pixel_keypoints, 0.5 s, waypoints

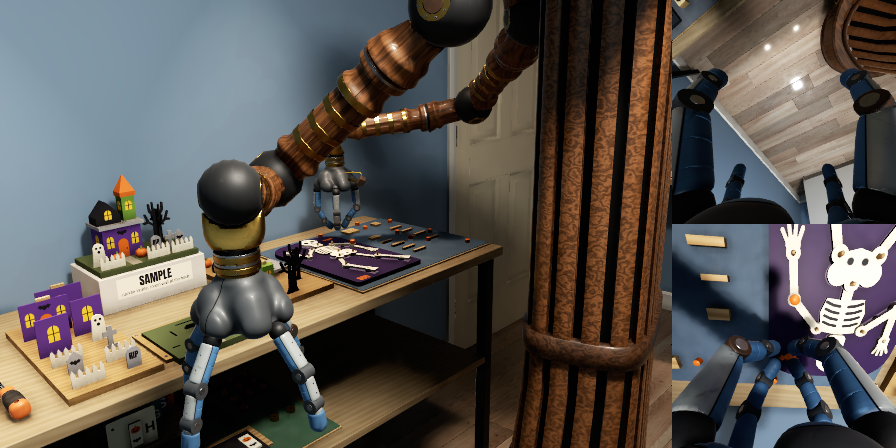R 4 -3 1874, 4 97 26, -100 4 1, 21, tips 0 -21 179, 20 0 179, 0 20 179, -20 0 179. L -117 234 817, 4 97 26, 53 -24 81, 195, tips 0 110 179, 110 0 179, 0 -110 179, -110 0 179. Base. Camera 559, -4 -97 -26

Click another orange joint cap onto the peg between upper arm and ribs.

R482439545491493544476494544t500499500i501500500m500501500r499500500 L406633500 B500500500
